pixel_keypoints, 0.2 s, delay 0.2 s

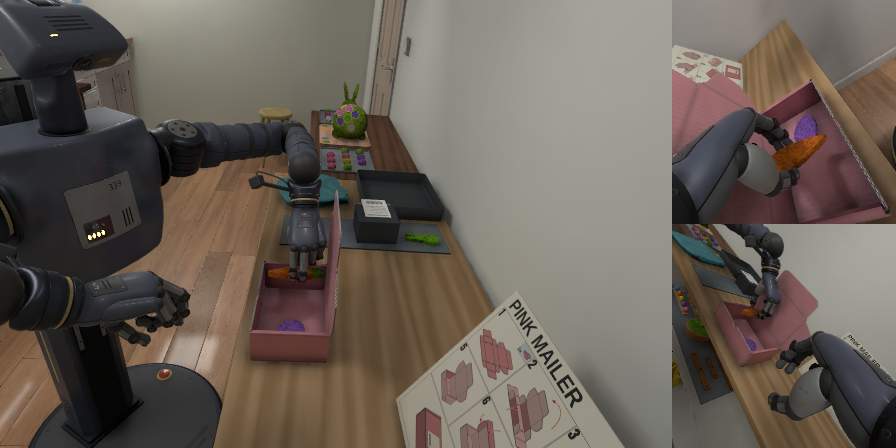R -256 147 595, 18 72 67, 74 -55 39, 34, tips 15 22 125, 24 71 126, 6 71 125, -10 40 66, -22 39 60. L -84 101 888, -8 86 50, -14 -50 85, 27, tips 15 -24 124, 23 -66 125, 6 -67 125, -10 -43 56, -22 -42 51. Base. Camera 1428, 8 -86 -50

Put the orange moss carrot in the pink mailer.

R278572499308668501339635498t500500500i500501500m500501501r500500500l500500500 L463516517460579509461592524t500487497i499506498m500507497r500500500l500500500 B500500500
